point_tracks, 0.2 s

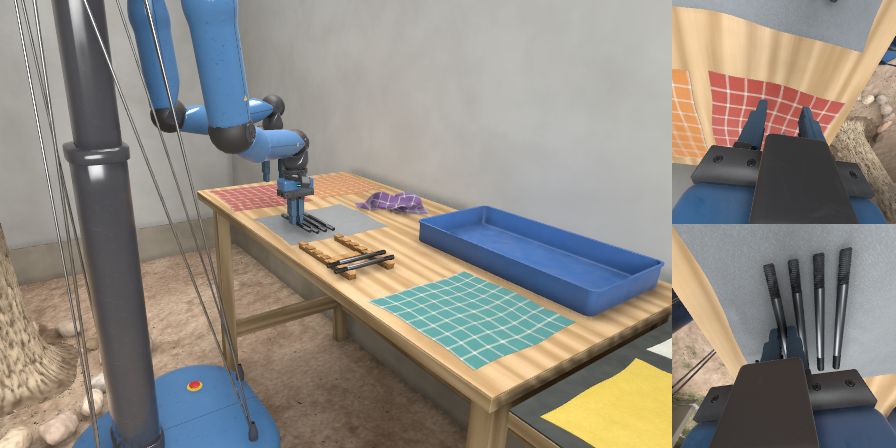R -117 -13 1433, -2 95 32, 84 -16 52, 11. L -201 -153 1602, -2 95 32, -84 16 -52, 45. Base. Camera 478, 1 -95 -32
0: (294.4, 178.2, 1.395)
1: (290.1, 219.2, 1.425)
2: (299.5, 217.6, 1.441)
10: (272.5, 139.0, 1.563)
11: (264.1, 177.0, 1.585)
12: (282.1, 174.8, 1.619)
base: (0.000, 0.000, 0.000)

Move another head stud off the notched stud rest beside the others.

0: (294.4, 179.6, 1.396)
1: (291.8, 220.3, 1.429)
2: (297.9, 219.2, 1.440)
